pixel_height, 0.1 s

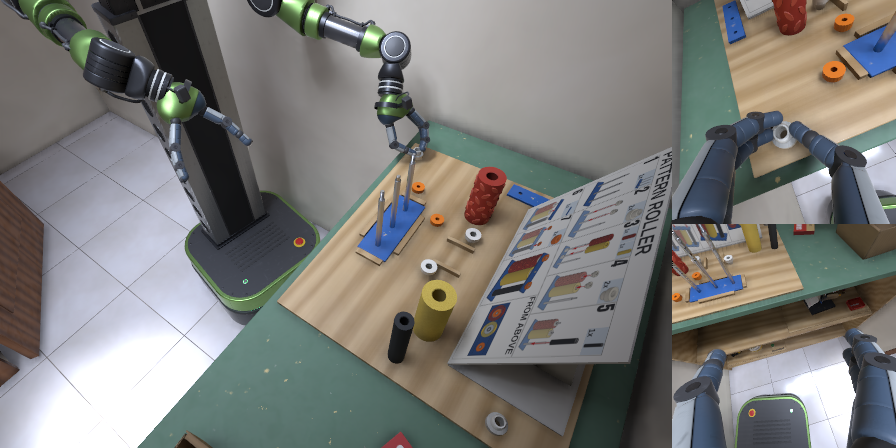R -261 508 586, 48 71 -52, -73 0 -68, 126, tips 0 -75 146, 12 74 147, -12 74 147. L 180 642 747, 50 70 -50, -84 26 -47, 10, tips 0 14 145, 12 -10 144, -12 -17 147. Base. Camera 687, -3 78 62, 100 4 0

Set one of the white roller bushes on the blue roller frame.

R214155179 L418136084500500500490t500497499i500499500m500508498
